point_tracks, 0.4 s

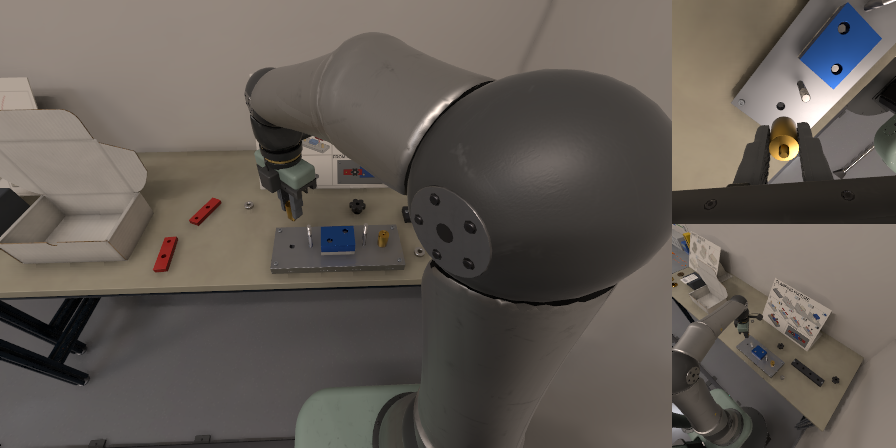R -90 -32 568, 0 66 75, 73 51 -45, 23. Camera 547, 0 -66 -75
0: (282.3, 157.5, 0.479)
1: (283.8, 202.1, 0.578)
2: (297.8, 212.3, 0.559)

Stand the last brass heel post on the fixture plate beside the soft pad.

0: (279.9, 188.5, 0.523)
1: (282.8, 226.0, 0.620)
2: (293.0, 234.1, 0.605)
